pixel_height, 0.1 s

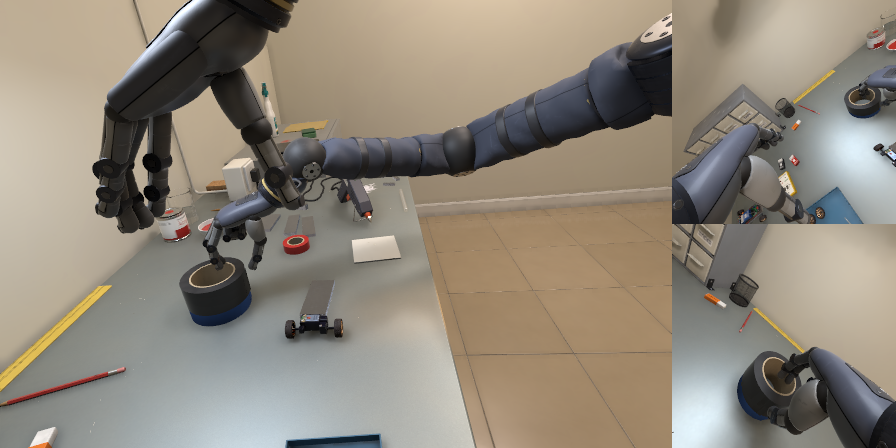R -218 319 552, -25 97 -2, -97 -25 -8, 41, tips 15 19 125, 24 75 125, 7 74 125, -10 41 61, -22 40 56. L -105 95 263, 0 100 0, 100 0 -9, 96, tips 15 12 123, 21 -106 124, 4 -106 125, -13 -107 122, -28 -104 102. Camera 410, -5 43 90, 99 12 0

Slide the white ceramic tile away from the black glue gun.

R233253106500500500499t500500500i500499500m500500500r500500504l501500501 L217200315
